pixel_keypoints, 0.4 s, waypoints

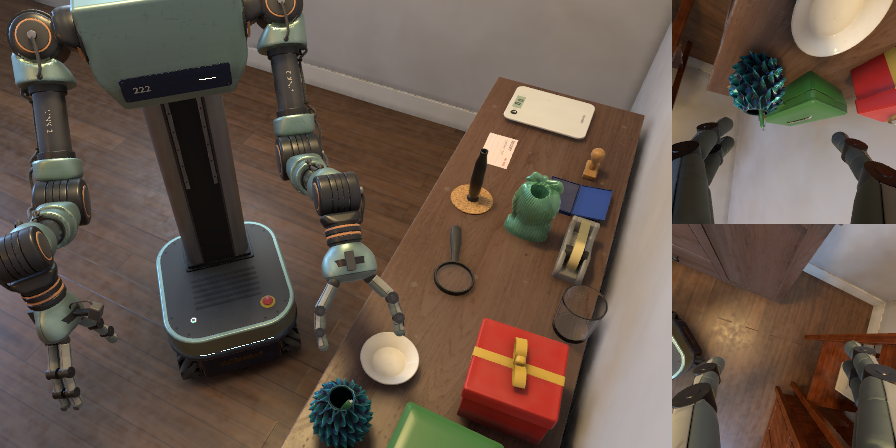R -413 241 965, 24 84 50, -11 53 -84, 126, tips 0 -75 146, 12 74 147, -12 74 147. L 41 178 928, 17 97 -14, 98 -16 8, 109, tips 0 62 146, 12 -63 147, -12 -64 147. Camera 964, 0 -68 -73

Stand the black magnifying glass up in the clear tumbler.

R223630500276666500235762500 L550515528595605562526622580t500499500i500503500m500502500
